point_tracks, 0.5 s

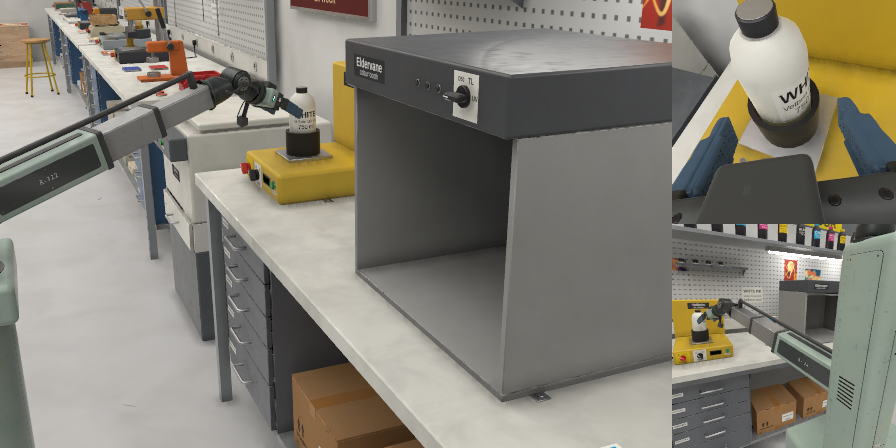R -148 -329 2278, 56 26 79, 76 20 -61, 93. Camera 662, -1 -95 -32
0: (257.7, 93.9, 2.184)
1: (270.2, 107.7, 2.313)
2: (298.4, 112.1, 2.244)

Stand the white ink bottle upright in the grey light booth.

0: (259.6, 93.8, 2.194)
1: (271.6, 107.2, 2.323)
2: (300.1, 111.3, 2.254)
